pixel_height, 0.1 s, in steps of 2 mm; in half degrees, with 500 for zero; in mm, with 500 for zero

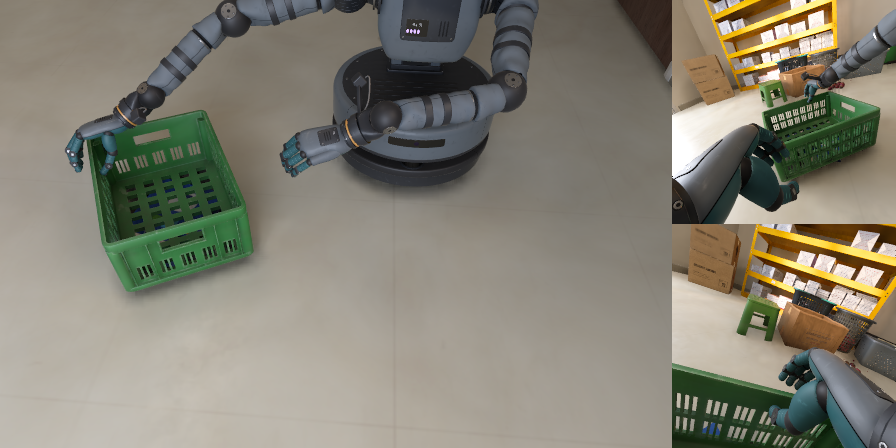R -561 775 886, -27 88 -38, -92 -36 -16, 37, tips 15 21 124, 21 73 125, 4 73 125, -13 74 122, -28 76 109. L -70 702 841, -40 86 32, 89 27 38, 37, tips 15 -21 124, 21 -72 125, 4 -72 125, -12 -73 122, -28 -74 109. Camera 954, 1 74 68, 100 -1 0

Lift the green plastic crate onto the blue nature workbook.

R086157104500500500502t500500500m500501500r500501500l500501500 L299157126500500500501t500501500i500499500m500500500r500500500l500501500
